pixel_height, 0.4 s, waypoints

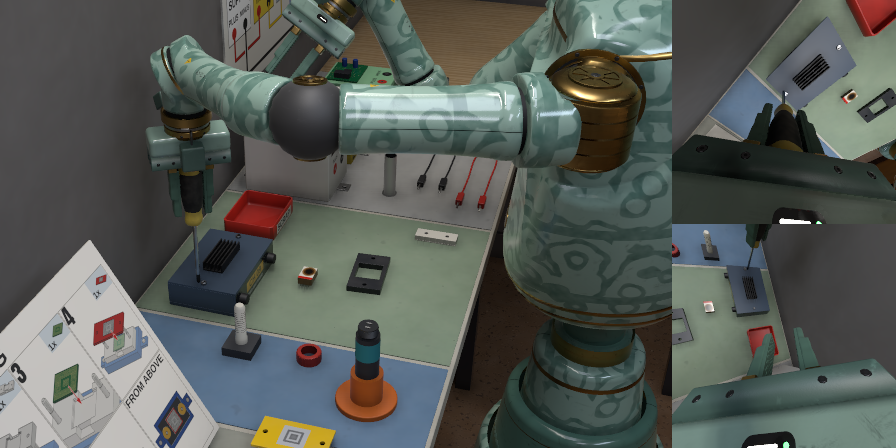R -82 620 1462, -61 72 -33, -79 -54 29, 28. L -203 726 1231, -1 100 -1, 96 1 28, 32. Base. Camera 900, 0 52 85, 100 -1 0

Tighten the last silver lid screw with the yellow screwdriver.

R280073280 L196207166500536498468 B500500500
